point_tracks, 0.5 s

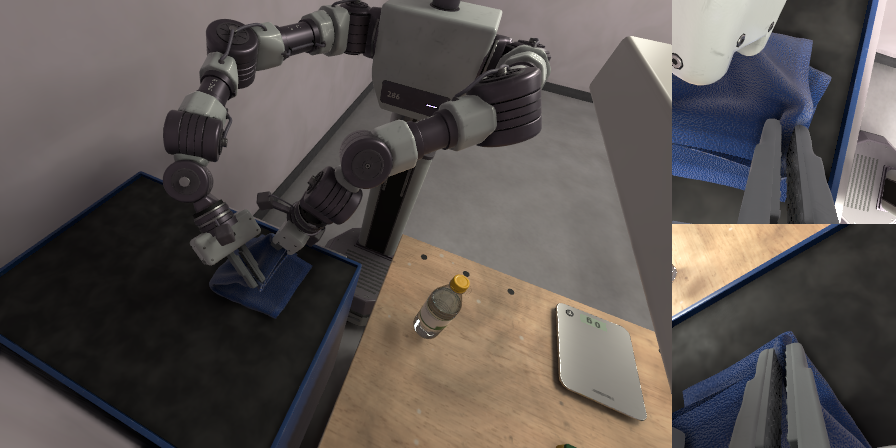R -147 118 583, 46 85 26, -67 53 -52, 7. L -128 42 652, -54 38 75, 38 -68 63, 7. Camera 613, 9 -65 -76
0: (223.5, 232.3, 0.551)
1: (264.0, 280.4, 0.590)
2: (252.7, 289.3, 0.576)
10: (301.3, 220.9, 0.563)
11: (278.6, 238.1, 0.661)
12: (272.2, 247.3, 0.644)

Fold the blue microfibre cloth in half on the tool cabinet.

0: (236.6, 249.9, 0.548)
1: (275.8, 297.8, 0.586)
2: (265.9, 306.2, 0.573)
10: (314.5, 237.7, 0.560)
11: (289.5, 252.8, 0.658)
12: (284.1, 261.3, 0.643)
